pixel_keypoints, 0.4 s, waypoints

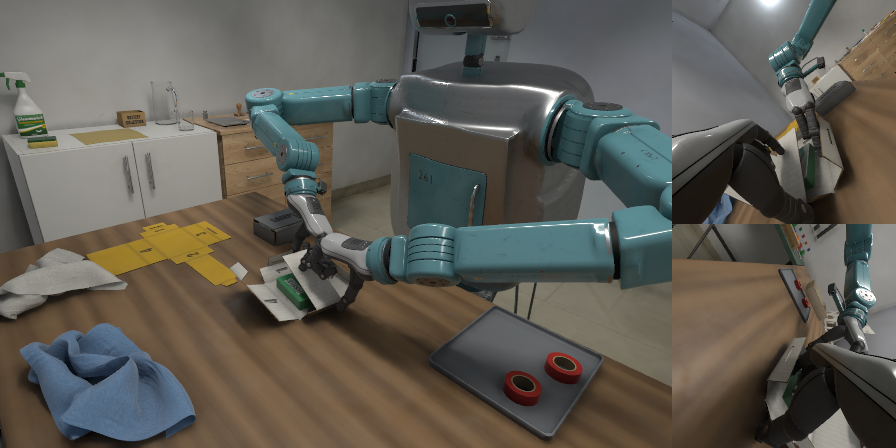R -60 85 773, -30 94 18, 61 33 -72, 48, tips 16 4 125, 15 90 126, 6 44 74. L -22 99 668, -42 68 60, 70 66 -26, 53, tips 15 0 124, 15 -91 125, 6 -44 74. Base. Camera 408, 3 -91 -40

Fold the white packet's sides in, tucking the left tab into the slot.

R488476493458551498480576494t500500500i501500500m500500500 L518516500500609501472566499t500499500i500501500m500500499
